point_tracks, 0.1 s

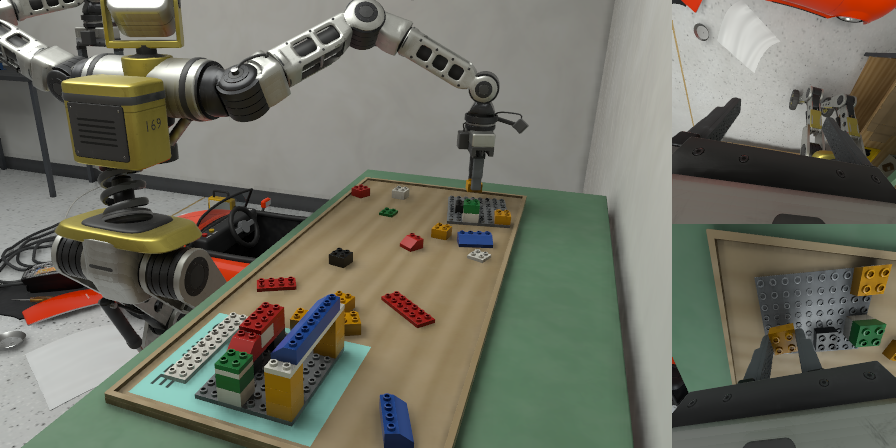R 310 -94 1285, -1 93 37, -6 37 -93, 30. L -633 -409 1564, 0 93 37, 92 14 -36, 110. Base. Camera 1272, 0 -93 -37
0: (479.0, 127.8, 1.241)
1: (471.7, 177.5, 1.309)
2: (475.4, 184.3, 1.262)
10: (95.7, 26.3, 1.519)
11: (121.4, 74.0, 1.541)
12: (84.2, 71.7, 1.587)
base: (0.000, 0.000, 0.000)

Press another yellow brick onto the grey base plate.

0: (498.8, 131.6, 1.249)
1: (492.8, 182.9, 1.303)
2: (493.5, 185.6, 1.284)
10: (95.8, 26.3, 1.519)
11: (121.4, 74.0, 1.541)
12: (84.2, 71.6, 1.587)
